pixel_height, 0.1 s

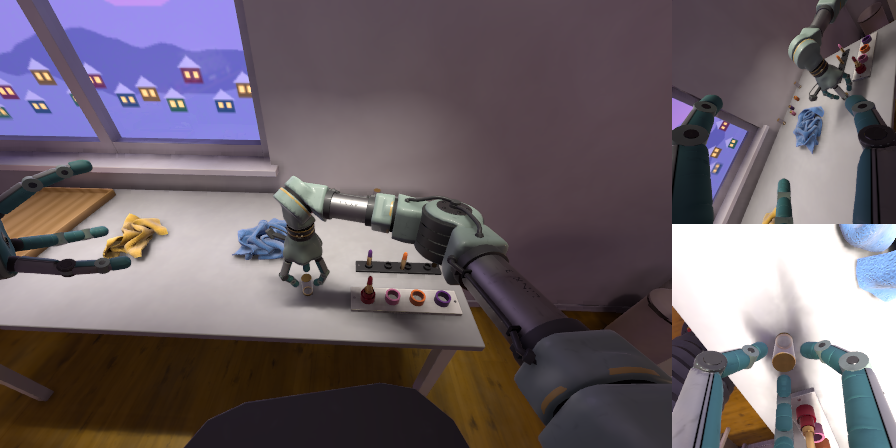R -75 522 421, 0 100 -1, 82 0 57, 43, tips 0 -29 147, 25 15 146, -26 15 147. L -357 243 300, 66 23 72, 63 35 -69, 142, tips 0 82 147, 71 -41 147, -71 -41 147. Base. Camera 585, 0 64 77, 100 0 0

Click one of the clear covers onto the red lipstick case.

R305278054500500500499t500500500i500500500m500500500 L098221342 B500500500
